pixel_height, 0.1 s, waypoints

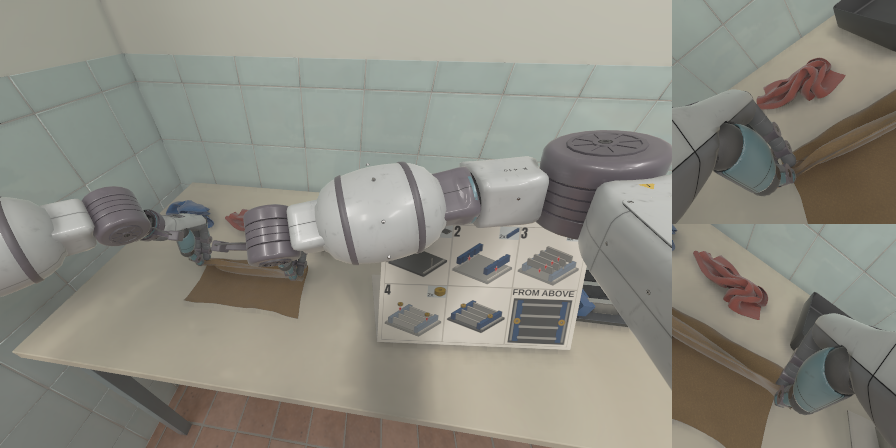R -105 503 422, 0 100 0, 14 0 99, 0, tips 20 49 154, 25 67 156, 5 61 153. L -359 519 484, 0 100 -1, -13 -1 -99, 0, tips 21 -46 154, 30 -65 155, 6 -60 154. Base. Head 6 40. Camera 587, 0 64 77, 100 0 0

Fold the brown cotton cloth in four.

R292278069499498500501t505531487i503479490m501493496 L200260060500501500501t503470488i498518492m501508496 B499500500 E499501
